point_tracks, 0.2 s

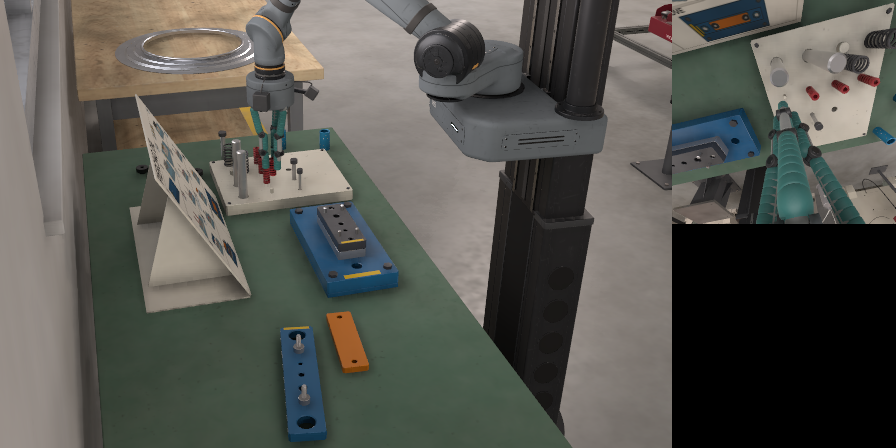R -139 -136 1847, -1 88 48, -72 -34 60, 15. Base. Camera 879, 1 -88 -48
0: (270.1, 109.6, 1.790)
1: (277.0, 163.4, 1.837)
2: (266.4, 158.8, 1.858)
base: (0.000, 0.000, 0.000)

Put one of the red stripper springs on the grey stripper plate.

0: (278.5, 103.8, 1.750)
1: (285.0, 158.6, 1.798)
2: (275.4, 154.6, 1.817)
